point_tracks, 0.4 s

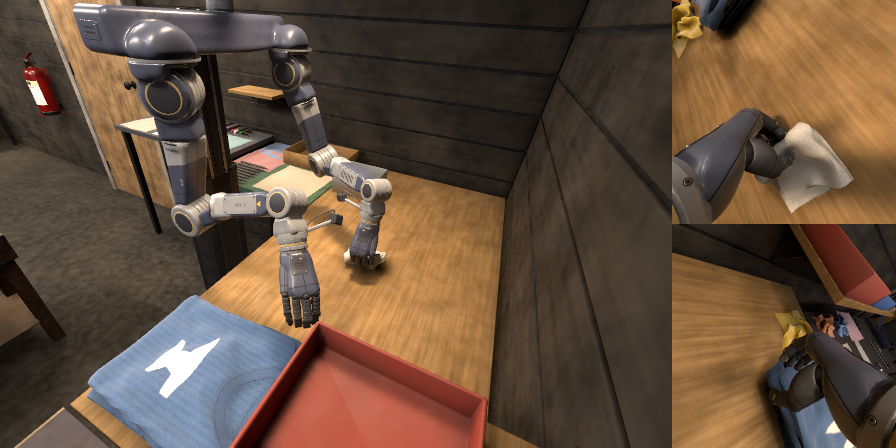R -64 187 671, -5 83 56, 31 54 -78, 45, tips 15 17 124, 21 77 125, 4 77 125, -12 77 122, -28 79 109. L 80 105 980, 14 56 82, 43 -78 46, 8, tips 17 -38 123, 21 -62 125, 4 -62 125, -13 -57 122, -27 -58 109. Base. Camera 1469, 5 -83 -55
0: (306.0, 267.3, 0.605)
1: (302.7, 297.3, 0.697)
2: (309.6, 319.8, 0.646)
3: (0.015, 0.017, 0.124)
4: (0.021, 0.077, 0.125)
5: (0.004, 0.077, 0.125)
6: (-0.012, 0.077, 0.122)
7: (-0.028, 0.079, 0.109)
10: (356.9, 236.3, 0.882)
11: (361.7, 252.1, 0.986)
12: (358.3, 259.4, 0.973)
13: (0.017, -0.038, 0.123)
14: (0.021, -0.062, 0.125)
15: (0.004, -0.062, 0.125)
16: (-0.013, -0.057, 0.122)
17: (-0.027, -0.058, 0.109)
base: (0.000, 0.000, 0.000)

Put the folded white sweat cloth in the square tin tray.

0: (305.9, 267.3, 0.605)
1: (302.6, 297.3, 0.697)
2: (309.5, 319.8, 0.646)
4: (0.021, 0.076, 0.125)
10: (358.3, 222.0, 0.862)
11: (362.0, 239.7, 0.967)
12: (359.8, 245.1, 0.958)
13: (0.017, -0.053, 0.118)
14: (0.021, -0.051, 0.121)
15: (0.005, -0.056, 0.123)
16: (-0.013, -0.056, 0.122)
